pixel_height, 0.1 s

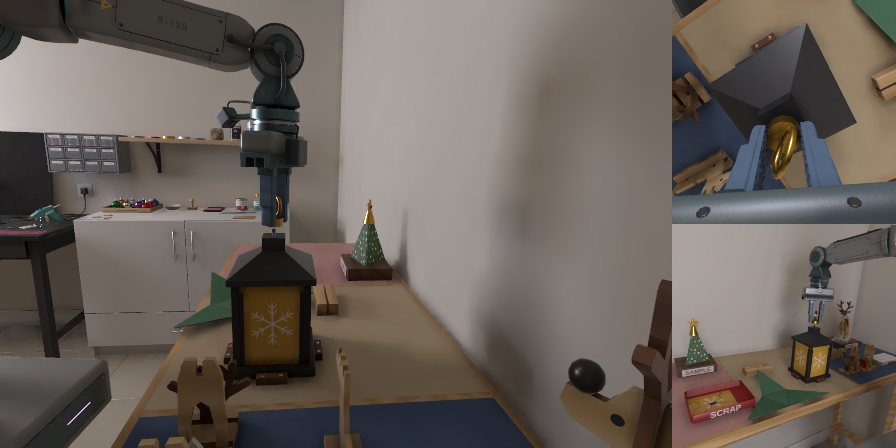R -89 97 520, -1 100 -1, 32 1 95, 26. Camera 327, 1 20 98, 100 -3 0

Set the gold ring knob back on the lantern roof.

R274218227500500500474
